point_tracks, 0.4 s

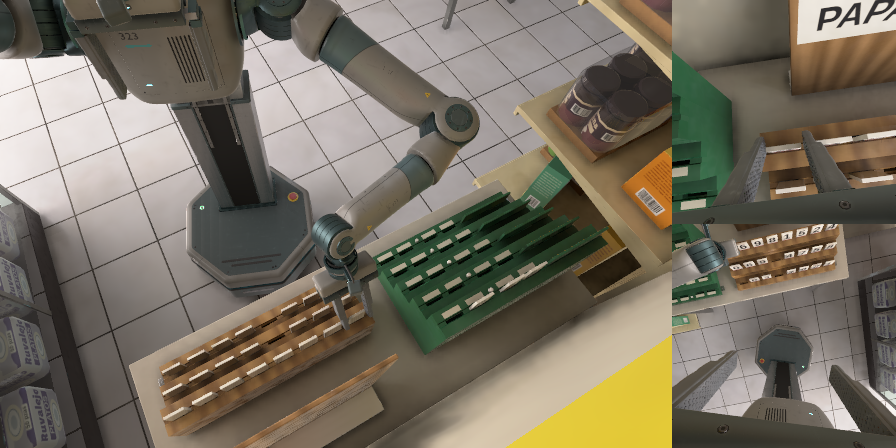R -260 -215 660, -2 43 90, -99 12 -7, 128. L 48 214 988, 20 73 65, -88 43 -22, 51. Base. Camera 1150, 1 -43 -90
0: (134.0, 15.5, 0.551)
1: (214.6, 78.3, 0.665)
2: (116.4, 87.8, 0.654)
10: (346.5, 282.2, 0.910)
11: (342.4, 323.2, 0.980)
12: (369.0, 308.5, 0.996)
base: (0.000, 0.000, 0.000)

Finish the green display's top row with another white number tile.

0: (133.7, 15.6, 0.551)
1: (214.4, 78.4, 0.665)
2: (116.2, 88.0, 0.654)
10: (346.3, 282.1, 0.911)
11: (345.3, 321.4, 0.983)
12: (365.8, 310.1, 0.995)
